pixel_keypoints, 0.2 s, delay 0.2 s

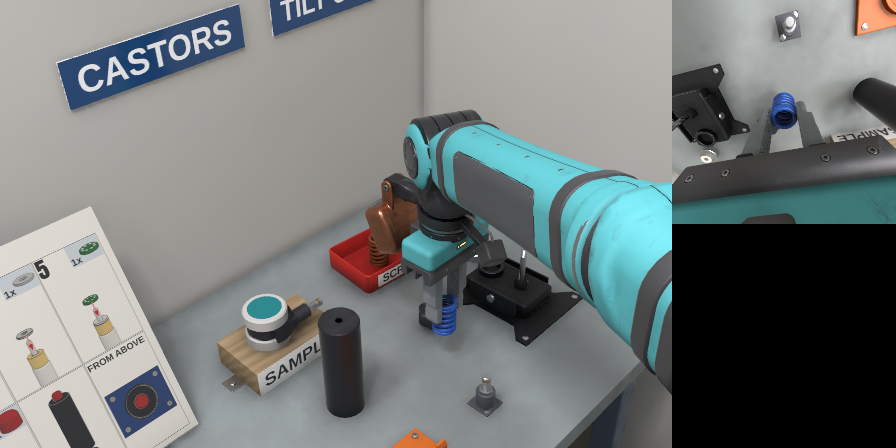R 139 104 960, 6 83 56, -73 42 -54, 31. Camera 722, -7 -83 -56

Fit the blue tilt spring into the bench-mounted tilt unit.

R663381510667492509649515510
